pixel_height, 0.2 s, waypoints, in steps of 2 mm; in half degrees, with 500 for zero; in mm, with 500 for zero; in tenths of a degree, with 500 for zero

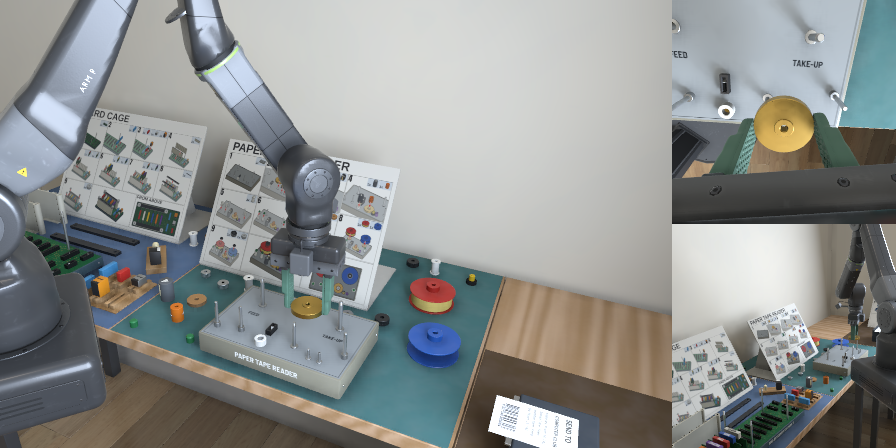R -28 507 754, 0 100 0, 96 0 -27, 54. Base. Camera 1389, 2 43 90, 100 -4 0

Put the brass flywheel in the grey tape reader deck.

R294302438500499500490 B500500500
